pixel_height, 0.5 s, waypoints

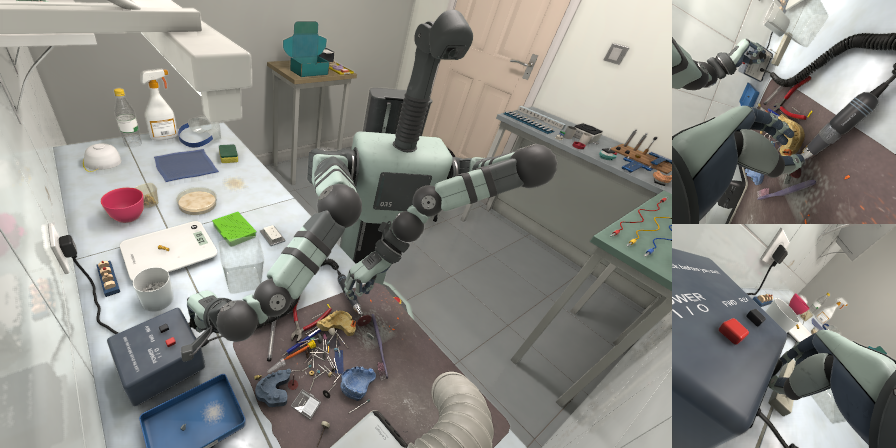R -231 681 466, -28 95 12, -60 -27 75, 8, tips 12 26 104, 12 55 105, 6 38 53, -8 36 47. L 133 662 568, 5 99 -11, 90 1 43, 24, tips 12 -21 105, 20 -58 105, 5 -58 105, -8 -34 55. Base. Camera 728, 7 62 78, 99 -11 0

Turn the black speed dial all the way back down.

R195321047506500505499t500500500i500501500m500500501r500500500 L359291066500500500499t500500500i500499500m500500500r500500500 B500500500
